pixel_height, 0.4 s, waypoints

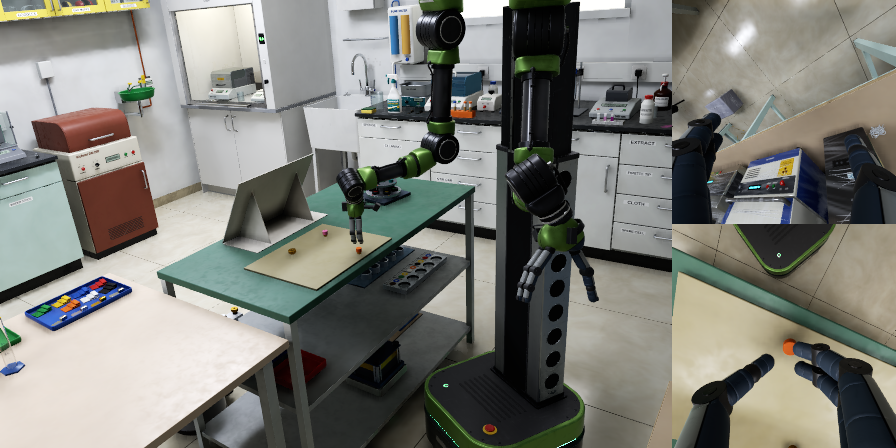R 4 782 1811, 0 100 1, -15 1 -99, 20, tips 0 -19 145, 12 18 147, -12 18 146. L 384 582 982, -12 93 -35, 97 19 16, 126, tips 0 75 145, 12 -74 147, -12 -74 147. Base. Camera 848, -4 37 93, 100 9 0

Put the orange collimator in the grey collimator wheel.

R357244042499499500501t500500500i500500500m500500500 L558293266 B500500500
